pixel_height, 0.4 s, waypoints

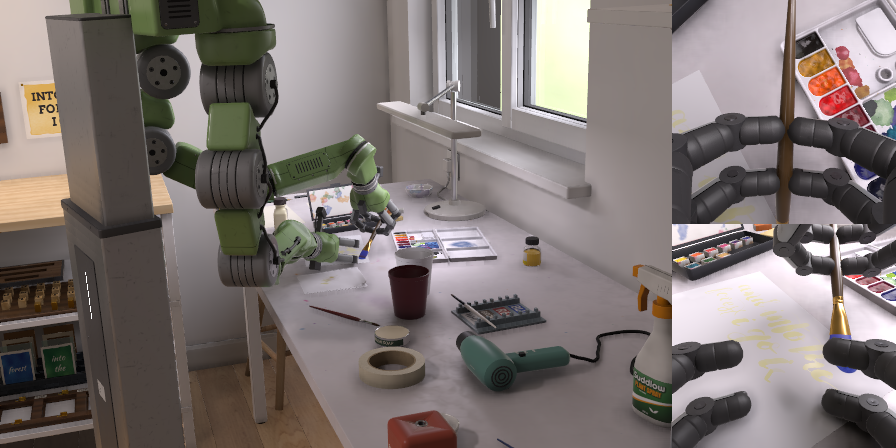R -23 628 1973, 41 37 84, 90 0 -44, 46, tips 18 -31 131, 18 31 131, -18 32 131, -18 -30 130. L 77 603 2061, 20 85 49, 89 5 -45, 1, tips 18 9 129, 18 -8 129, -18 -9 129, -18 10 129. Base. Camera 649, -1 27 96, 100 5 0

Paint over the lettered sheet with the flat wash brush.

R339256006499500501501t500500500i500500500m500497501r500493503 L376223044500500500499t499485489i499526475m499525483r499473480 B500500500
